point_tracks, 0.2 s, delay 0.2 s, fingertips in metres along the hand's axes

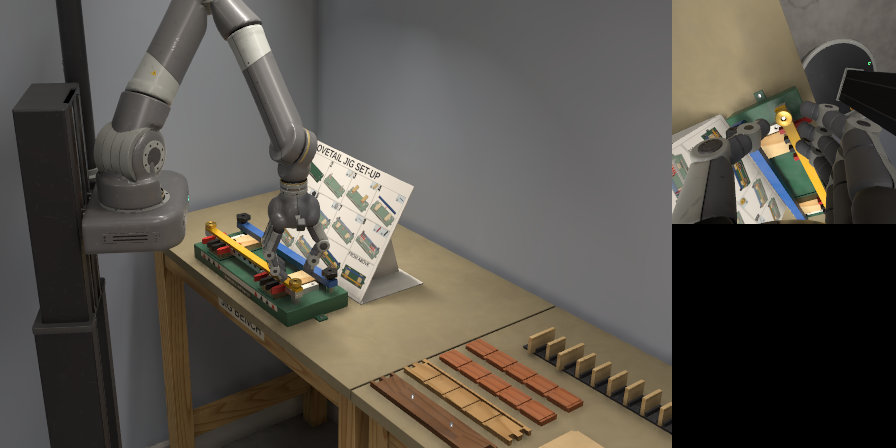R -91 90 2063, 0 91 41, -99 6 -14, 37, tips 0 -31 176, 30 29 178, 0 29 179, -30 29 178. Base. Camera 1053, 0 -91 -40
0: (293.1, 214.1, 2.014)
1: (306.7, 262.9, 2.067)
2: (281.0, 264.6, 2.059)
3 thumb: (0.000, -0.031, 0.176)
4 index: (0.030, 0.029, 0.178)
5 middle: (0.000, 0.029, 0.179)
6 ring: (-0.030, 0.029, 0.178)
base: (0.000, 0.000, 0.000)

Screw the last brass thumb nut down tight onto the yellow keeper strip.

0: (293.2, 214.2, 2.014)
1: (332.0, 261.4, 2.075)
2: (255.4, 266.2, 2.051)
3 thumb: (0.000, -0.091, 0.177)
4 index: (0.030, 0.113, 0.166)
5 middle: (0.000, 0.088, 0.179)
6 ring: (-0.030, 0.119, 0.161)
